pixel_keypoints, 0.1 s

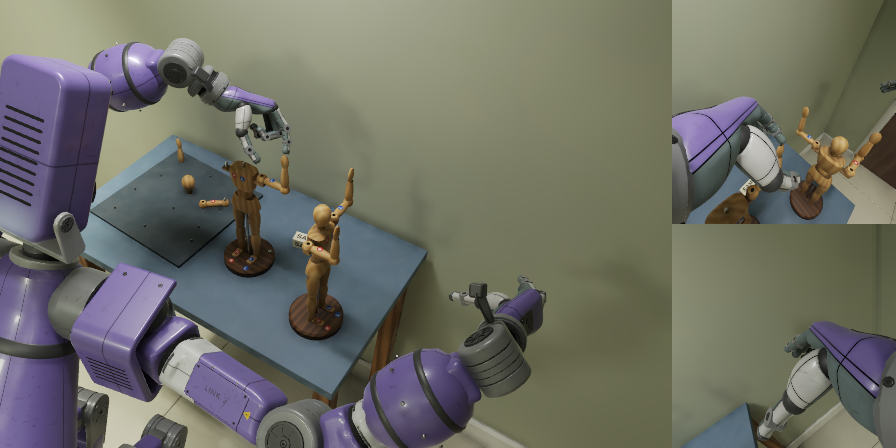R 244 105 948, -25 -17 95, 96 -15 23, 96, tips 15 -12 123, 21 106 124, 4 106 125, -13 107 122. L -123 -135 1127, 28 94 18, -85 33 -40, 29, tips 15 -17 124, 15 -77 125, 7 -44 75, -10 -40 66. Base. Camera 1094, 6 -70 -71

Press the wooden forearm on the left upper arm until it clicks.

R696633500i500500500r500500500 L414299502423398502444388500t500500500i500500500m500500500r500501499 B500500500
